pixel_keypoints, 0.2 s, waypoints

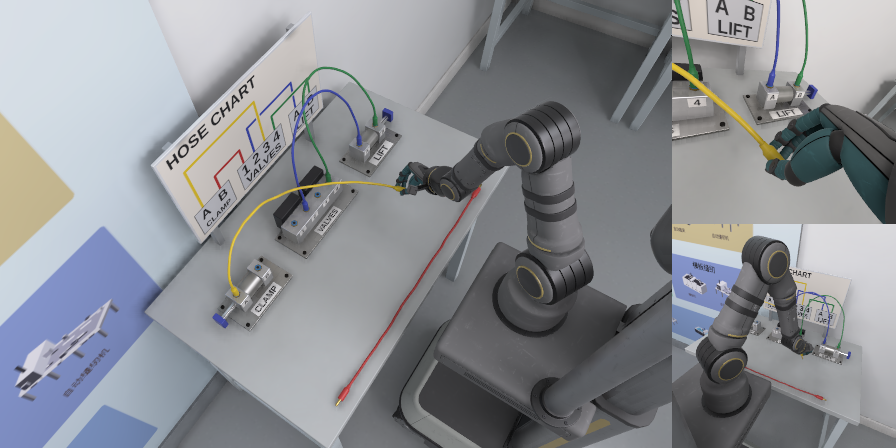R 165 -89 1274, -39 48 78, -9 -87 49, 8, tips 12 28 104, 21 49 106, 5 49 105. Base. Camera 1152, -7 -50 -86

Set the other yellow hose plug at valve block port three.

R590398500557440494556430491t503520492i497487495m500491496 B500500500
